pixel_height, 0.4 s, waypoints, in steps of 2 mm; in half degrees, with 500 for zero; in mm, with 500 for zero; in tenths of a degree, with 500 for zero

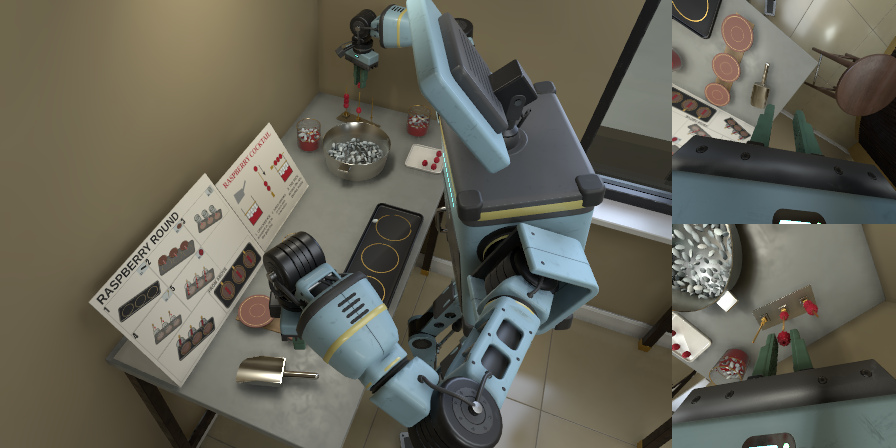R 93 942 1532, -1 100 -2, -69 1 72, 19. L -55 787 459, 0 100 0, -1 0 -100, 27. Base. Camera 1970, 1 74 68, 100 -1 0

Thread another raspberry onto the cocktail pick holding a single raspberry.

R359087504500500500498 L299333591 B500500500
